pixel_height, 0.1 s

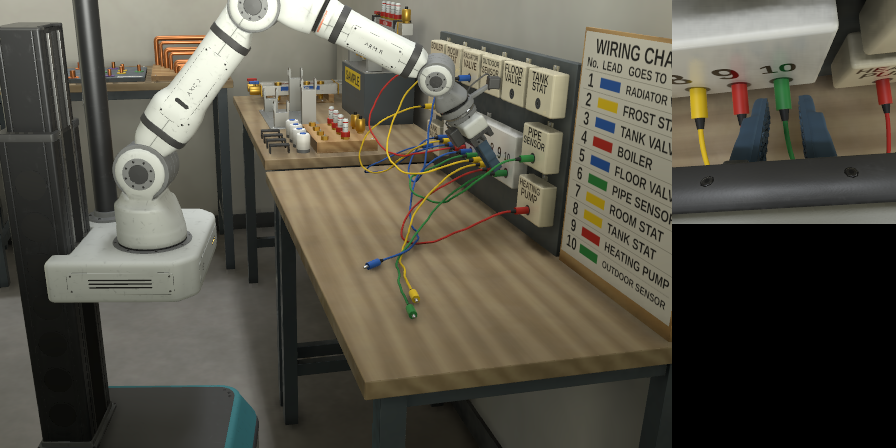R 323 381 1455, 57 82 11, 19 0 -98, 23. Base. Camera 526, 0 33 94, 100 0 0

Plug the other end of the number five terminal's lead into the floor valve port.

R480150171500513500500
